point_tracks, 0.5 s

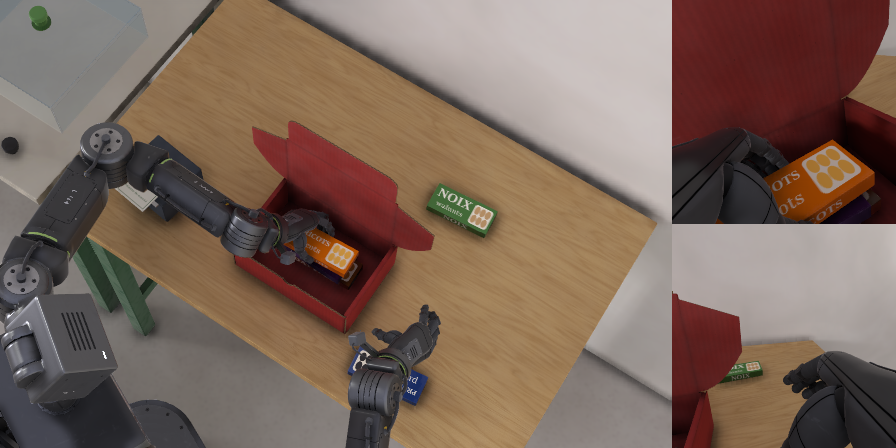R 116 171 1829, -18 -27 95, 92 -39 6, 81, tips 13 -9 103, 18 87 105, 3 87 106, -10 88 103, -24 86 86. L -34 41 1989, 35 55 76, -57 77 -29, 52, tips 14 -9 105, 17 -74 106, 3 -73 105, -10 -72 102, -23 -76 91. Base. Camera 1905, 1 -41 -91
0: (418.3, 347.0, 1.716)
1: (374.7, 332.0, 1.826)
2: (427.5, 309.5, 1.832)
3: (0.013, -0.009, 0.103)
4: (0.018, 0.087, 0.105)
5: (0.003, 0.087, 0.106)
6: (-0.010, 0.088, 0.103)
7: (-0.024, 0.086, 0.086)
10: (293.1, 209.4, 1.899)
11: (306.2, 259.4, 1.979)
12: (328.0, 230.3, 2.000)
13: (0.014, -0.009, 0.105)
14: (0.017, -0.074, 0.106)
15: (0.003, -0.073, 0.105)
16: (-0.010, -0.072, 0.102)
17: (-0.023, -0.076, 0.091)
base: (0.000, 0.000, 0.000)

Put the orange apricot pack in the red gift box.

0: (418.5, 347.2, 1.715)
1: (374.8, 332.3, 1.826)
2: (427.6, 309.8, 1.832)
5: (0.003, 0.088, 0.105)
6: (-0.010, 0.087, 0.103)
10: (293.8, 213.1, 1.911)
11: (309.5, 259.2, 1.994)
12: (326.4, 236.1, 2.011)
13: (0.013, -0.021, 0.104)
14: (0.017, -0.065, 0.106)
15: (0.003, -0.071, 0.105)
16: (-0.010, -0.070, 0.102)
17: (-0.023, -0.076, 0.092)
